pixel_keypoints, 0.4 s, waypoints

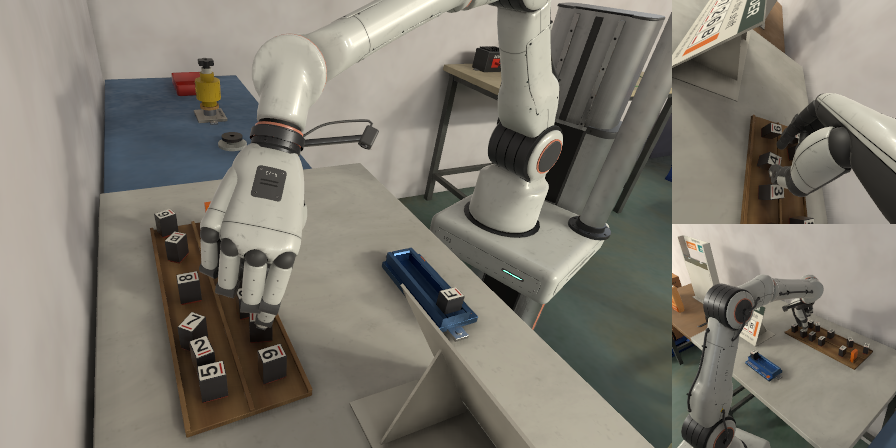R -94 100 568, -22 81 54, -2 55 -84, 15, tips 21 41 176, 26 92 178, 5 62 106, -14 57 94, -30 55 85. Base. Camera 1316, 7 -84 -54

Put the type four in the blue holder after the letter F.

R440530525428625517425649524t500502501i501499500m499500500r500500500l500500500 B500500500
